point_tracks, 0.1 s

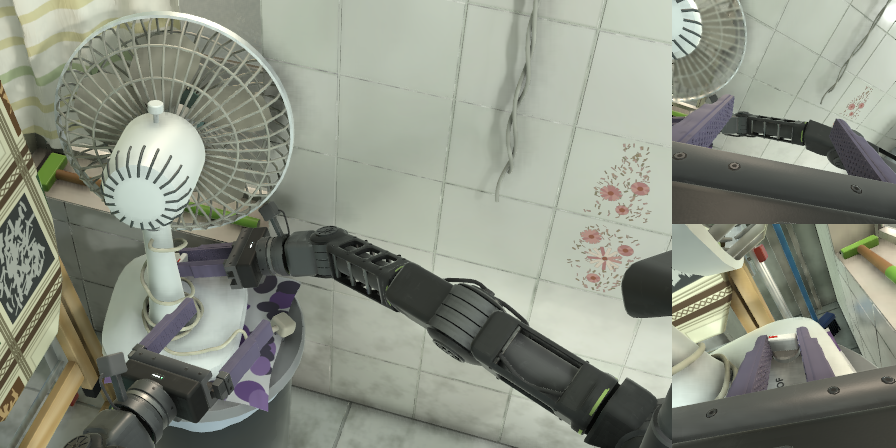R -257 65 1894, -95 8 29, 20 -56 80, 31. L -142 123 1420, 50 -59 64, 85 19 -49, 110. Camera 1928, 2 -67 -74
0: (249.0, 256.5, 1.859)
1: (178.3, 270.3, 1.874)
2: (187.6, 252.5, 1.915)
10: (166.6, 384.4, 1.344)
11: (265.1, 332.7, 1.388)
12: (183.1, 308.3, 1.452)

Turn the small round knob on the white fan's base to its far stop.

0: (248.2, 257.3, 1.856)
1: (178.7, 267.9, 1.878)
2: (187.0, 253.8, 1.910)
10: (166.6, 384.5, 1.344)
11: (265.1, 332.7, 1.388)
12: (183.0, 308.4, 1.452)
